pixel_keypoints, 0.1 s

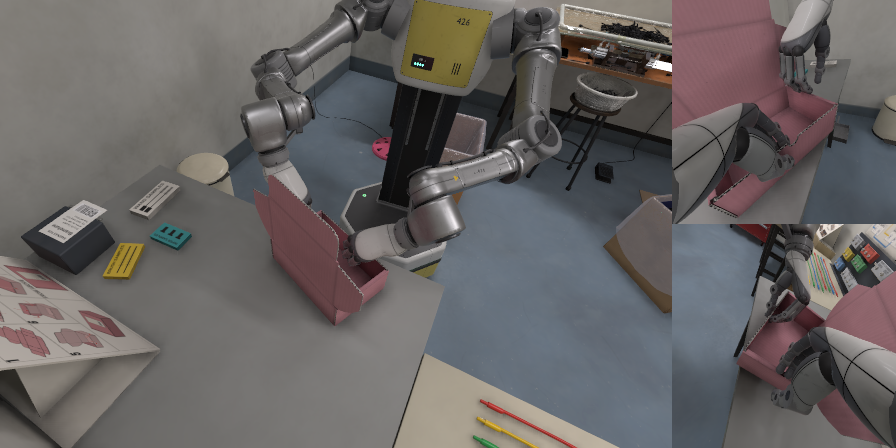R -102 -20 815, -17 56 81, 61 70 -37, 24, tips 15 29 134, 25 69 134, 7 70 134, -12 73 131. L 48 63 811, -21 32 92, 94 -18 28, 0, tips 18 -44 133, 24 -61 135, 6 -55 134, -11 -54 131. Base. Camera 1484, 6 -67 -74

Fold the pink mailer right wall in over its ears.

R460444517450480517462502514t500500500i500504502m500502501r500501500 L535519507523539506515541506t491474488i497518492m499509495r500499500 B500500500
